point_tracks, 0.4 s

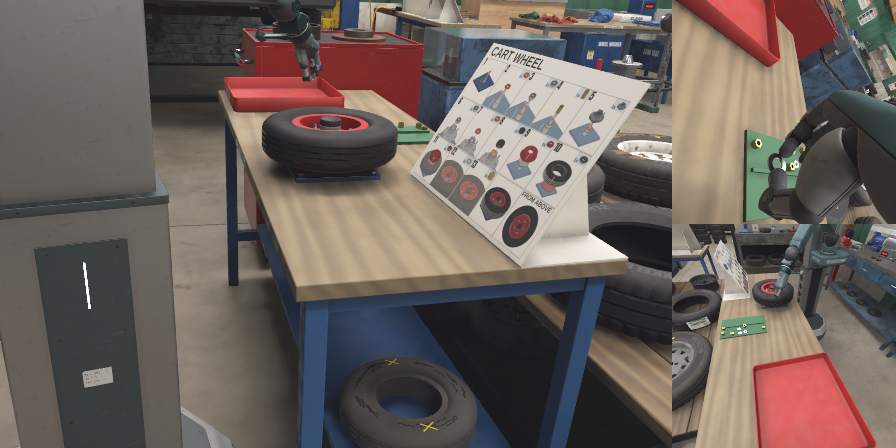R -61 -380 1662, 18 91 38, 33 -42 84, 8, tips 17 28 106, 19 58 108, 6 44 67. Base. Camera 1261, 5 -92 -39
0: (302.9, 34.2, 1.616)
1: (310.1, 81.5, 1.650)
2: (314.0, 79.1, 1.674)
3: (0.017, 0.028, 0.106)
4: (0.019, 0.058, 0.108)
5: (0.006, 0.044, 0.067)
base: (0.000, 0.000, 0.000)

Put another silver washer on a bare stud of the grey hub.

0: (302.8, 34.2, 1.616)
1: (310.1, 81.4, 1.651)
2: (313.7, 79.2, 1.673)
3: (0.017, 0.029, 0.105)
4: (0.019, 0.055, 0.107)
5: (0.006, 0.044, 0.066)
base: (-0.096, 0.000, -0.003)
